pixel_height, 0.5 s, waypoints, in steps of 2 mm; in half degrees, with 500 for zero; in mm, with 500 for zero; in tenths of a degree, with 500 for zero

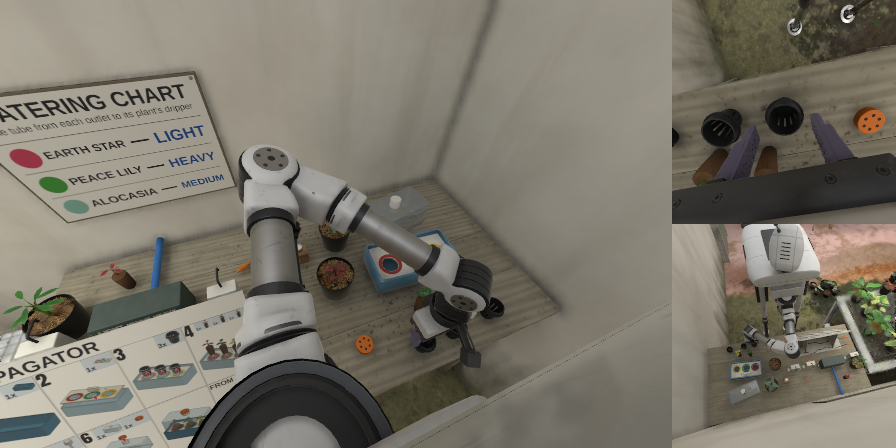R 208 591 202, 0 100 0, -93 0 -37, 62. Base. Camera 1466, 0 74 67, 100 0 0

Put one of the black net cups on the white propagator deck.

R426337427
